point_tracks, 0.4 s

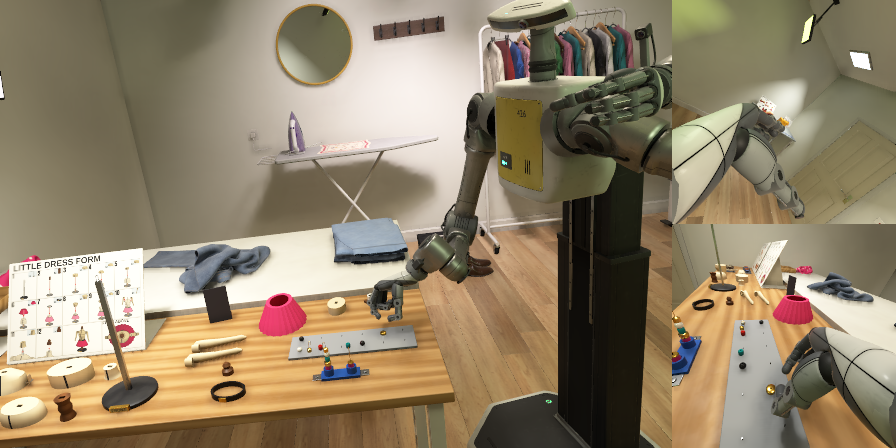R 132 260 1441, -16 98 -7, -83 -10 54, 8, tips 17 33 122, 19 69 124, 7 47 80, -11 43 71. L 337 -175 743, -97 23 7, 2 -22 98, 104, tips 9 10 133, 25 -112 135, 6 -113 135, -11 -113 131. Base. Camera 1481, -13 -95 -30
0: (390.2, 274.6, 1.449)
1: (387.9, 319.1, 1.433)
2: (378.7, 317.1, 1.449)
3: (0.017, 0.033, 0.122)
4: (0.019, 0.069, 0.124)
5: (0.007, 0.047, 0.080)
6: (-0.011, 0.043, 0.071)
10: (659.9, 78.0, 0.735)
11: (556.5, 99.7, 0.804)
12: (594.1, 98.6, 0.683)
13: (0.009, 0.010, 0.133)
14: (0.025, -0.112, 0.135)
15: (0.006, -0.113, 0.135)
16: (-0.011, -0.113, 0.131)
base: (0.000, 0.000, 0.000)

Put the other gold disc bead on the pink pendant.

0: (388.7, 285.9, 1.442)
1: (386.3, 330.8, 1.427)
2: (377.3, 328.6, 1.442)
3: (0.017, 0.034, 0.123)
4: (0.018, 0.068, 0.124)
6: (-0.011, 0.043, 0.072)
10: (660.0, 78.2, 0.735)
11: (556.5, 99.8, 0.804)
12: (594.1, 98.7, 0.683)
